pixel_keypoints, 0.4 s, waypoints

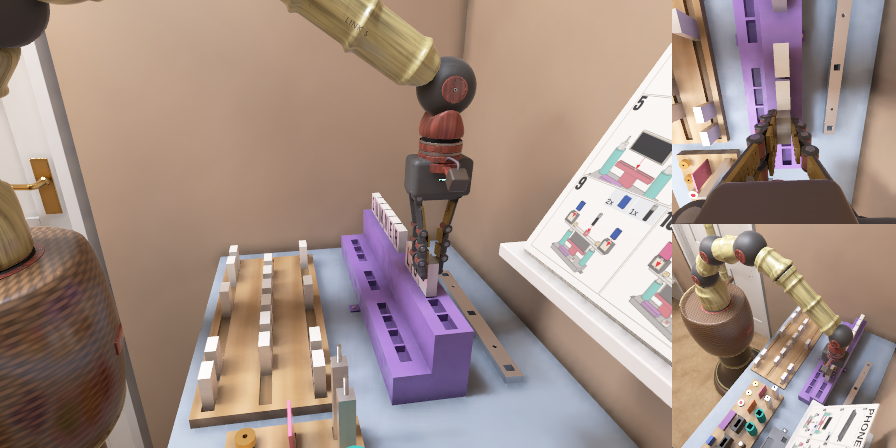R 156 64 687, 0 93 38, 99 -5 12, 17. Base. Camera 1303, -2 -93 -38

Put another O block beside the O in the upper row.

R598464506583565506601564505
